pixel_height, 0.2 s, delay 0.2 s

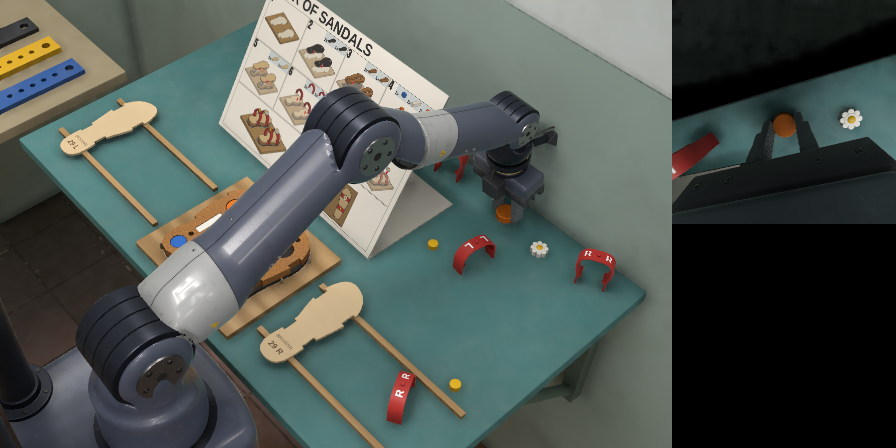R 289 1156 1070, 13 98 11, 66 0 -75, 31. Base. Camera 1176, 0 75 67, 100 0 0

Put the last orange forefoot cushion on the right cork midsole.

R506202054500500500494 B500500500
